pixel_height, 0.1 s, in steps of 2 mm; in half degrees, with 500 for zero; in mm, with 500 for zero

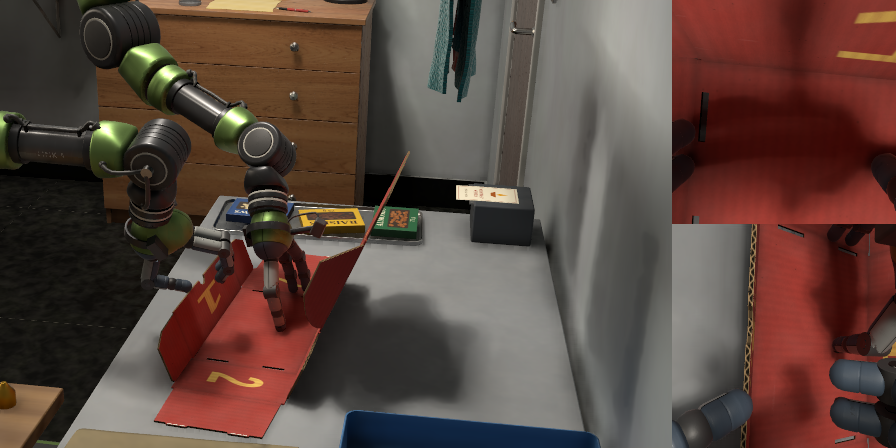R -169 627 1263, 50 82 27, 86 -50 -6, 40, tips 0 -25 127, 12 32 130, -12 32 130. L -48 686 1333, 25 97 -2, -20 3 -98, 106, tips 0 62 145, 12 -60 147, -12 -62 146. Camera 1486, 1 38 92, 100 -3 0

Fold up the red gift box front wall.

R215285431509522492501t500498502i500500500m500500500 L285309392500503501485t500492502i500500500m500527503
